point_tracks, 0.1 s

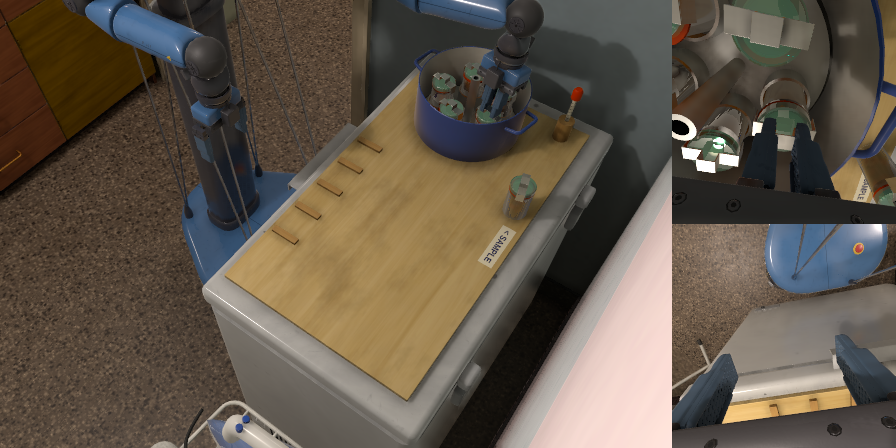R -236 -177 1362, 1 57 82, 59 -66 46, 94. L 343 -256 1424, -10 65 75, 66 61 -44, 17. Base. Camera 2000, -1 -57 -82
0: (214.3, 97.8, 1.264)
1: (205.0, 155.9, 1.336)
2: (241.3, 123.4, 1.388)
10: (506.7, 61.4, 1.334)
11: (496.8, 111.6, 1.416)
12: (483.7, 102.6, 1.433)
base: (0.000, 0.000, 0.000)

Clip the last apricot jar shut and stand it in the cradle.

0: (214.2, 97.7, 1.264)
1: (204.9, 155.9, 1.336)
2: (241.3, 123.3, 1.388)
10: (506.9, 61.2, 1.334)
11: (499.9, 113.5, 1.412)
12: (480.9, 100.4, 1.436)
